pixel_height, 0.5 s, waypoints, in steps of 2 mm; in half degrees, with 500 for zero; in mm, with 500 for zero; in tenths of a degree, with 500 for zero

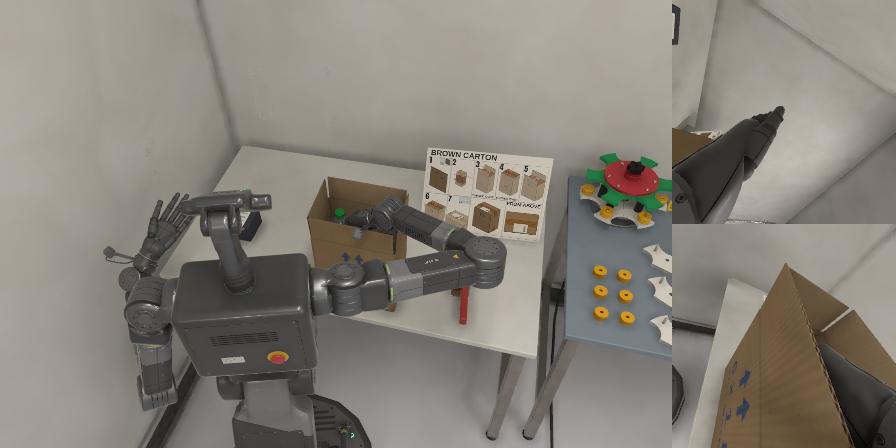R -28 1229 1082, -6 100 2, -68 -5 73, 18, tips 15 29 124, 24 64 126, 7 60 124, -10 43 56, -22 42 51. L -539 1009 1043, 48 -87 13, -23 -27 -93, 29, tips 56 -104 74, 26 -141 101, 4 -154 102, -18 -145 97, -40 -123 85. Base. Camera 2228, -5 73 68, 100 7 0

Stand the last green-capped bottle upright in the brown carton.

R356240499500500500503t500498500i500501500m500503500r500499499l501499501 L165207610500500500499t499500500i501497496m500500500r500500500l501500500 B500500501
